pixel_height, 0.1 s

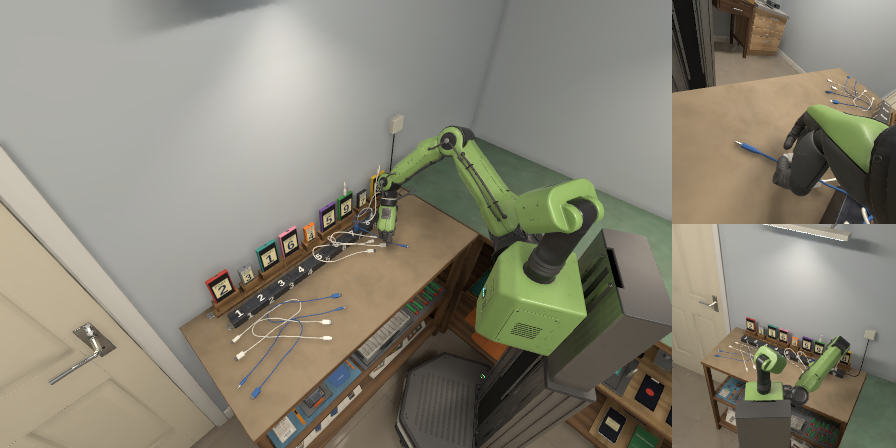R 188 1009 903, 16 99 1, -32 6 -94, 6, tips 18 32 107, 18 62 108, 6 44 75, -10 40 66. Base. Camera 1041, -2 72 70, 100 3 0

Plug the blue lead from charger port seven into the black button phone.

R393239024497498500501t500500500i500500500m500500500r500500500 B500500500
